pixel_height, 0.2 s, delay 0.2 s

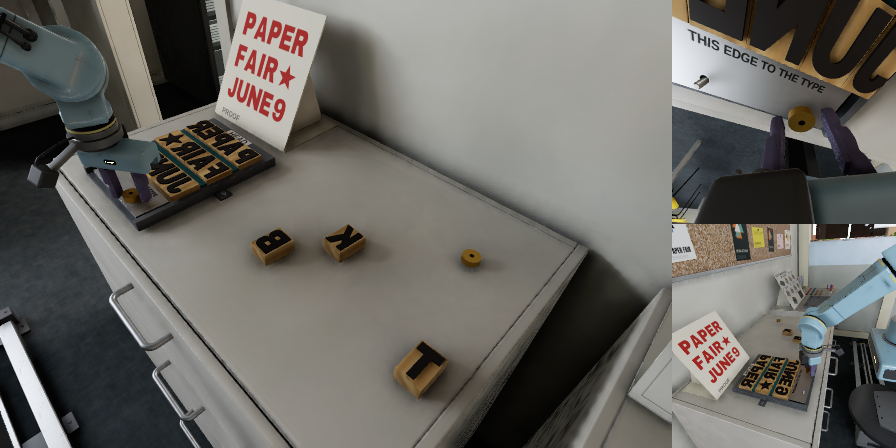R -332 398 511, 0 100 0, 98 0 -19, 38. Base. Camera 434, 2 67 74, 100 -2 0

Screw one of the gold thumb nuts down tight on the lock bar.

R117195035500393500500 B500500500
